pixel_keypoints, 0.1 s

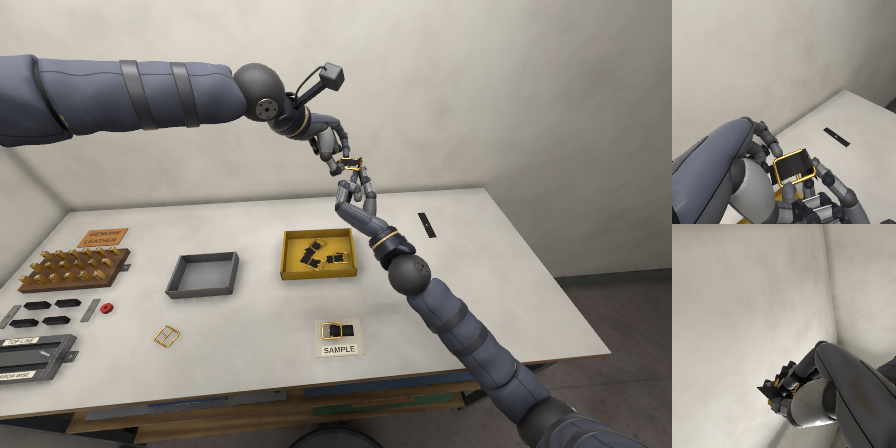R 45 -102 533, 7 -98 17, -97 -3 24, 0, tips 14 38 125, 17 51 125, 7 44 69, -10 40 62, -21 40 56. L 18 -120 535, 45 70 56, -24 69 -68, 21, tips 17 -22 107, 17 -70 108, 6 -45 63, -10 -43 57, -22 -42 51. Base. Head 0 46. Camera 621, 0 -69 -72

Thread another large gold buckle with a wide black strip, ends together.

R524511498528424499515427504t501510497i501493497m500500497r500500498l500500499 L479329500507417509509406490t500493497i501509496m500500500r500500500l500500500 B500500500
